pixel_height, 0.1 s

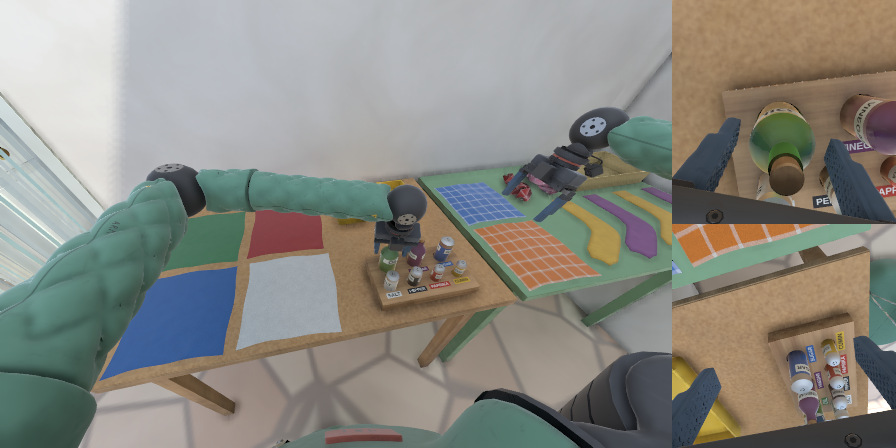R 519 383 499, -29 96 -4, 15 0 -99, 110. L 159 507 435, 3 98 21, 99 0 -14, 70. Base. Head -12 42. Camera 613, 0 68 74, 100 0 0

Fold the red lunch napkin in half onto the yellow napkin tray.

R527195257 L391244133500500500500 B500500500
